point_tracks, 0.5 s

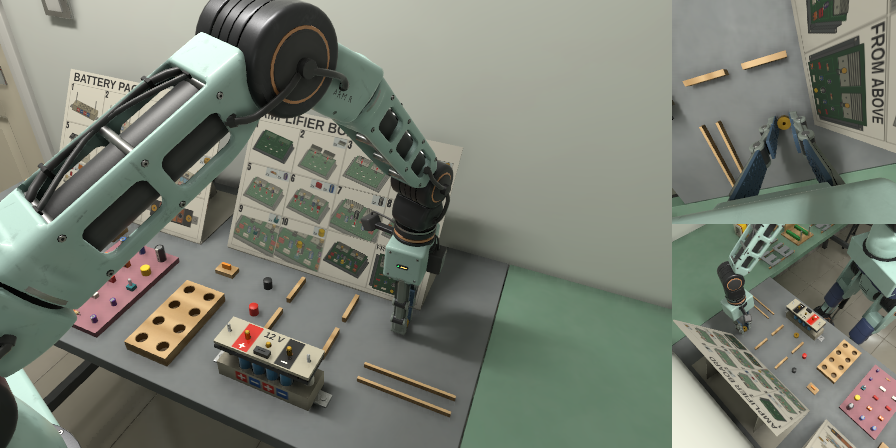R 116 162 880, -2 81 59, 41 -53 74, 21. Base. Camera 675, 2 -80 -59
0: (408.7, 263.6, 0.809)
1: (397.7, 323.8, 0.865)
2: (405.0, 308.1, 0.895)
base: (0.000, 0.000, 0.000)

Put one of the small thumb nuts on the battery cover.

0: (409.0, 251.7, 0.793)
1: (399.1, 311.5, 0.853)
2: (404.0, 300.3, 0.875)
